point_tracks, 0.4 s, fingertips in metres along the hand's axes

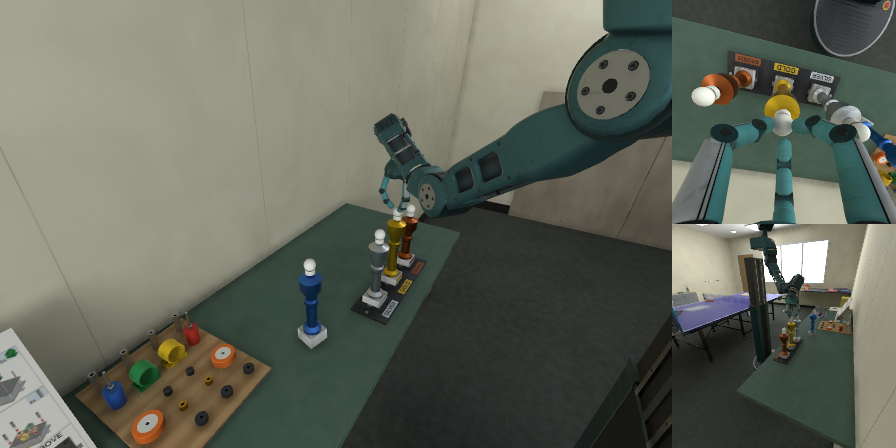R 187 -57 963, -1 89 46, -76 29 -58, 23, tips 0 -22 154, 17 10 151, -16 9 151. Base. Camera 697, 1 -88 -47
0: (401.2, 165.8, 0.907)
1: (401.5, 202.5, 0.975)
2: (392.3, 206.1, 0.950)
3 thumb: (0.000, -0.022, 0.154)
4 index: (0.017, 0.010, 0.151)
5 middle: (-0.016, 0.009, 0.151)
base: (0.000, 0.000, 0.000)

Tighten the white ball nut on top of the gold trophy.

0: (401.8, 166.0, 0.907)
1: (396.5, 201.5, 0.982)
2: (398.5, 207.5, 0.944)
3 thumb: (0.000, -0.020, 0.152)
4 index: (0.017, 0.010, 0.152)
5 middle: (-0.017, 0.010, 0.152)
base: (0.000, 0.000, -0.001)
